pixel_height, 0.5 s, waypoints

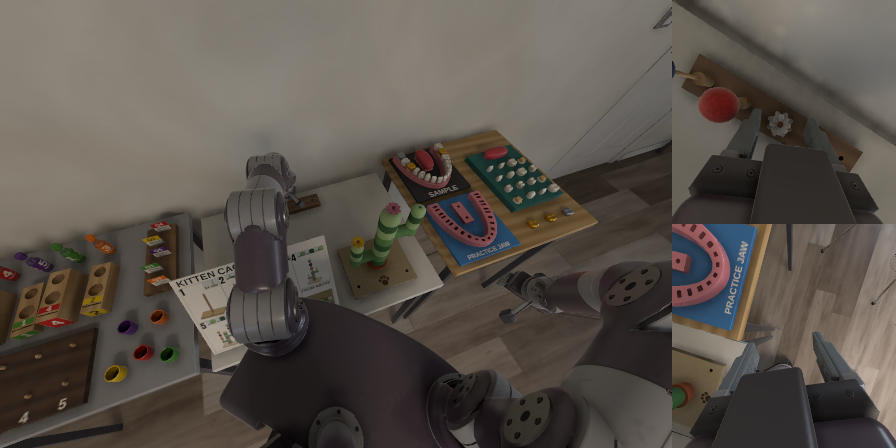R 492 669 219, 31 90 30, 71 -1 -70, 78. L -228 825 655, -25 92 29, 75 0 66, 63. Base. Head 25 57. Camera 888, 0 84 55, 100 0 0

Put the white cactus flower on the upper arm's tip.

R517291218 L281204037500499500500 B500500500
